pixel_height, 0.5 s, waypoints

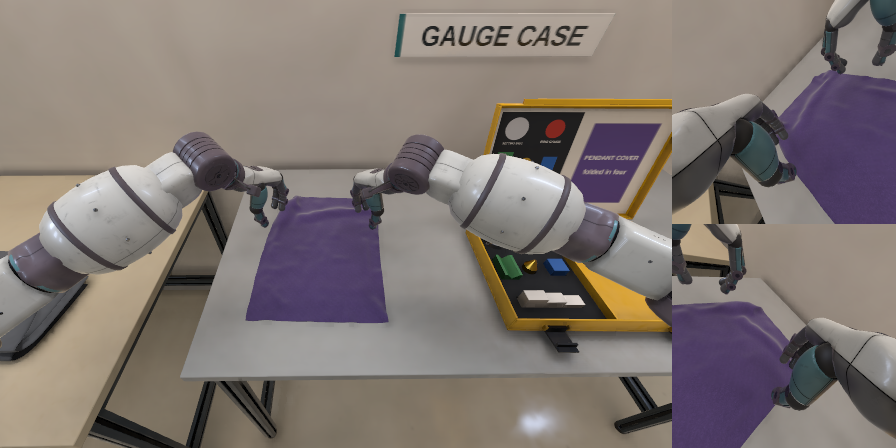R 81 510 553, -1 100 3, -39 -3 92, 47, tips 22 24 153, 30 92 154, 6 92 154. L -168 505 555, 2 100 3, -42 3 -91, 47, tips 21 -24 153, 29 -92 155, 6 -92 155. Base. Head 0 45. Camera 593, 0 70 71, 100 0 0

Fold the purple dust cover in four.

R370229078500548499499t500500500i501500500m500500500 L265226083499454501500t500500500i500500500m500500500 B500500500
